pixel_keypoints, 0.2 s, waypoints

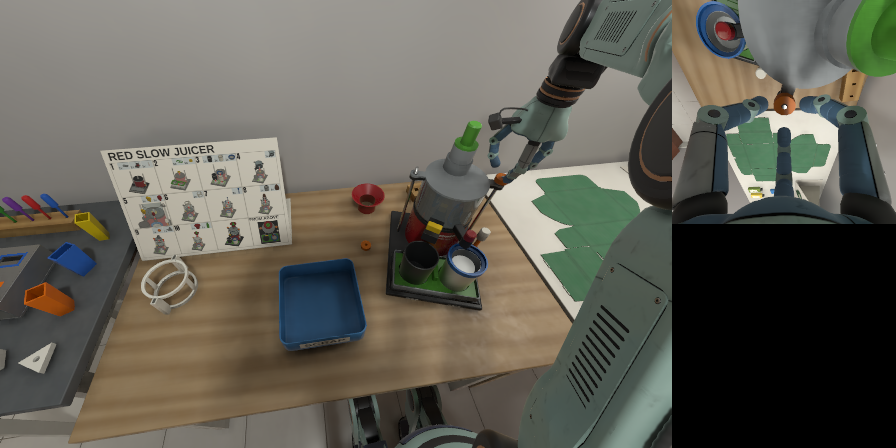R 373 -119 564, 0 63 78, 40 -71 58, 42, tips 0 -29 146, 25 14 146, -25 15 147. Base. Head -8 51. Camera 644, 0 -63 -78

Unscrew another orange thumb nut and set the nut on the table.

R700349526667437522667412521t500500500i500500500m500500500 B500500500 E501500
